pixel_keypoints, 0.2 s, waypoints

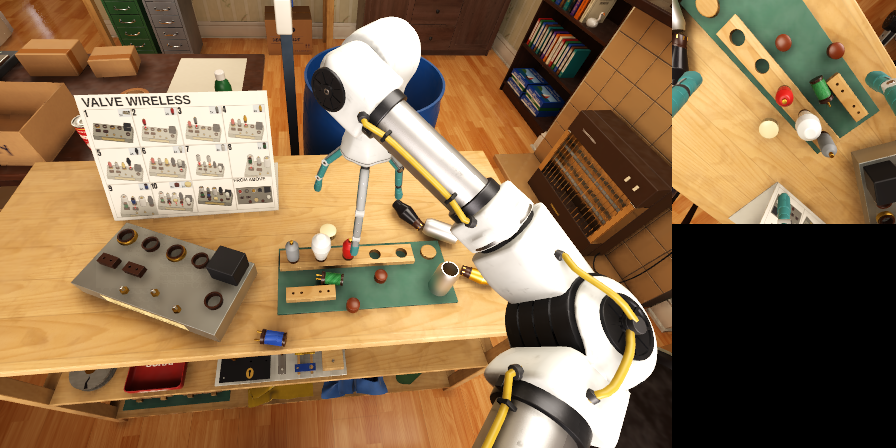R 41 -29 620, -5 60 80, -91 31 -29, 175, tips 0 -96 200, 83 48 200, -83 48 200. Base. Camera 674, 4 -60 -80

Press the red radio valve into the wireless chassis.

R527409501559457498478498505t500512500i490494500m510494500 B500500500
